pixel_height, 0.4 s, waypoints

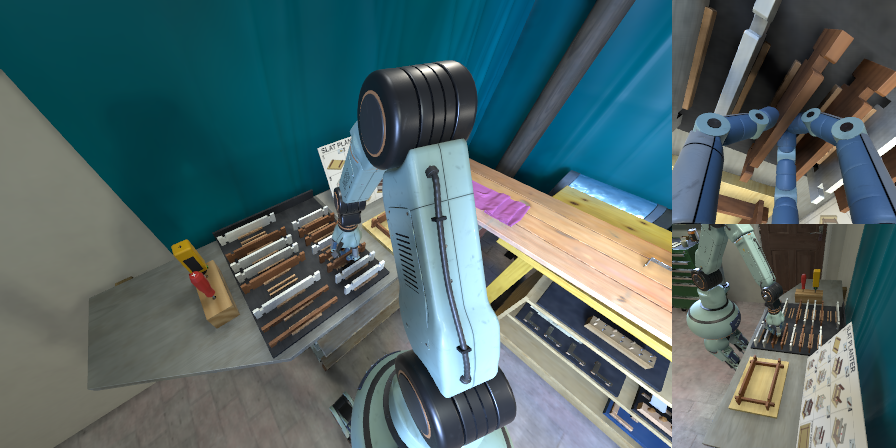R 35 643 454, 0 100 -1, -59 0 81, 3, tips 0 -13 144, 5 6 141, -5 6 141. Base. Head -36 47. Camera 691, 0 73 68, 100 0 0

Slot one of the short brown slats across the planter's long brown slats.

R347246085500504500514t500524485i478484481m523484479 B500500500
